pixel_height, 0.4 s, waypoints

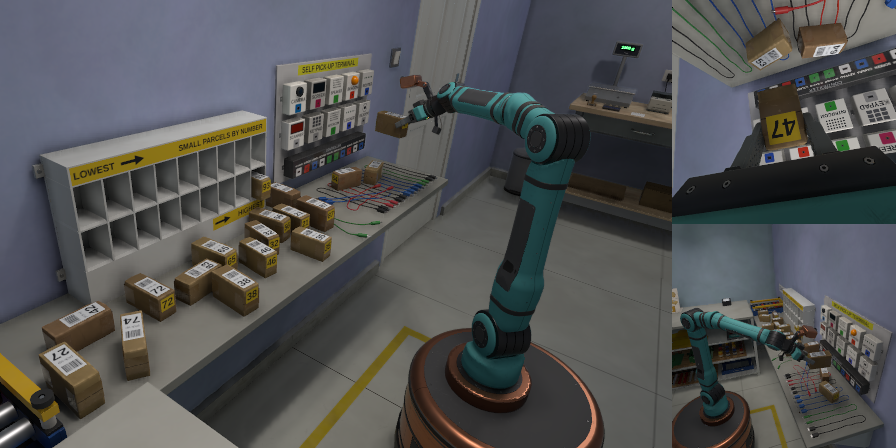R 297 454 1766, -61 60 51, -65 0 -76, 52. Base. Camera 728, 4 46 89, 100 -9 0

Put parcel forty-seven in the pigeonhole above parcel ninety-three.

R390118308500495500496 B500500500
